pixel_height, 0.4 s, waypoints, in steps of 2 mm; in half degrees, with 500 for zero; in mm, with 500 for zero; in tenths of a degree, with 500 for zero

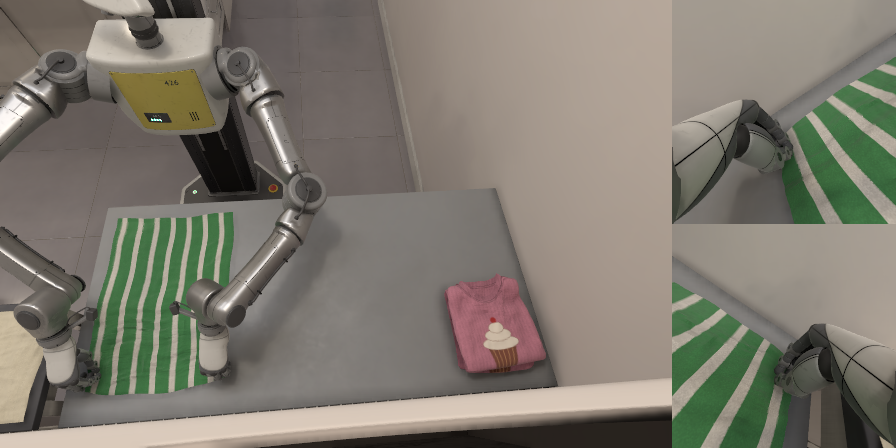R -593 1028 80, 5 100 -2, 7 -3 -100, 0, tips 18 47 133, 25 61 135, 7 58 134, -11 57 132. L -283 1028 104, -5 100 -3, -10 3 99, 0, tips 19 -52 131, 23 -61 135, 6 -56 132, -11 -57 131. Base. Camera 1844, 3 89 45, 100 -3 0

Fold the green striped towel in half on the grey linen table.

R093371408t501503502i500494500m500493501r500496500 L216361408t498507504i502501500m501497503r500503500 B500500500
